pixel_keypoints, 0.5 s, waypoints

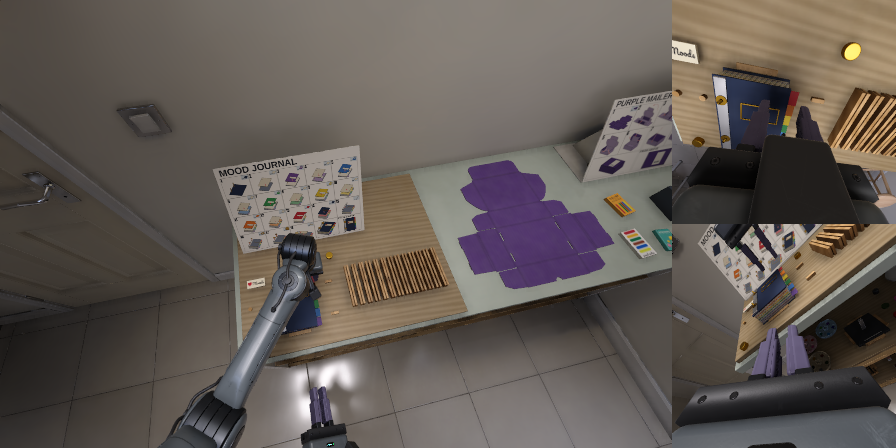R -45 428 699, -20 -71 67, 87 18 45, 13. L -85 157 815, -1 47 88, 98 -19 11, 38. Base. Head 0 62. Camera 1688, 0 -47 -88

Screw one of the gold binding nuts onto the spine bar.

R490841500 L489513565499535557482540558 B500500500
